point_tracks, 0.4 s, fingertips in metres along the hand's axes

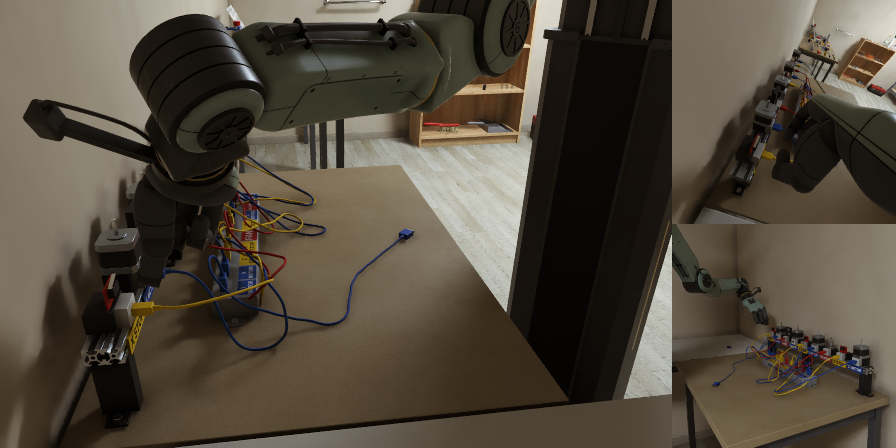R -186 46 552, -31 86 41, -5 -45 89, 7, tips 22 38 128, 24 75 131, 8 53 84, -14 50 74. Base. Camera 434, -1 -90 -43
0: (177.6, 162.7, 0.502)
1: (152.7, 274.3, 0.539)
2: (159.3, 260.5, 0.564)
3 thumb: (0.022, 0.038, 0.128)
4 index: (0.024, 0.075, 0.131)
5 middle: (0.008, 0.053, 0.084)
6 ring: (-0.014, 0.050, 0.074)
base: (0.000, 0.000, 0.000)

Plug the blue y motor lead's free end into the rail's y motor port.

0: (177.7, 150.7, 0.497)
1: (152.8, 264.1, 0.534)
2: (159.5, 250.5, 0.559)
4 index: (0.023, 0.075, 0.131)
5 middle: (0.008, 0.053, 0.088)
6 ring: (-0.014, 0.049, 0.079)
base: (0.000, 0.000, -0.001)
